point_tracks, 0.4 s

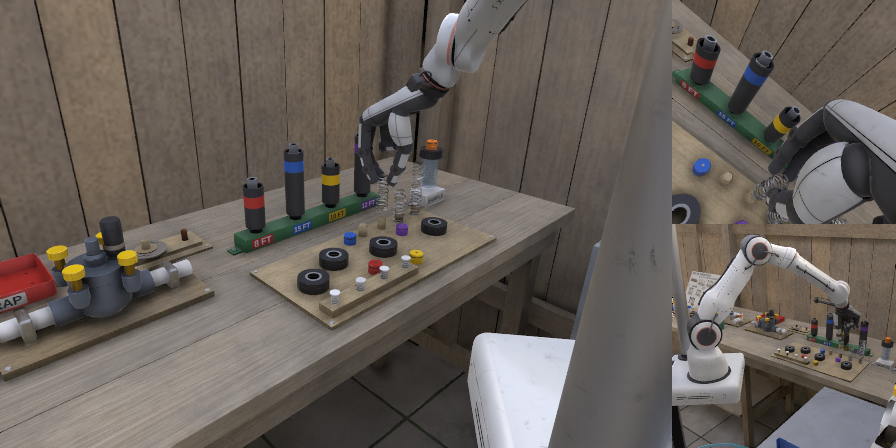R 98 -100 979, -1 91 41, -74 -28 61, 16, tips 21 46 176, 34 83 178, 9 85 177, -14 57 87, -30 57 78. Base. Camera 1218, 1 -91 -41
0: (385.7, 114.6, 0.929)
1: (390.1, 175.7, 0.968)
2: (375.8, 171.8, 0.990)
3: (0.021, 0.046, 0.176)
4: (0.034, 0.083, 0.178)
5: (0.009, 0.085, 0.177)
6: (-0.014, 0.057, 0.087)
7: (-0.030, 0.057, 0.078)
base: (0.000, 0.000, 0.000)

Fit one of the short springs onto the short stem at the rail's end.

0: (354.6, 80.5, 0.888)
1: (357.5, 145.0, 0.931)
2: (349.0, 143.1, 0.944)
3: (0.022, 0.056, 0.174)
4: (0.033, 0.077, 0.176)
5: (0.009, 0.082, 0.176)
6: (-0.014, 0.058, 0.081)
7: (-0.030, 0.058, 0.074)
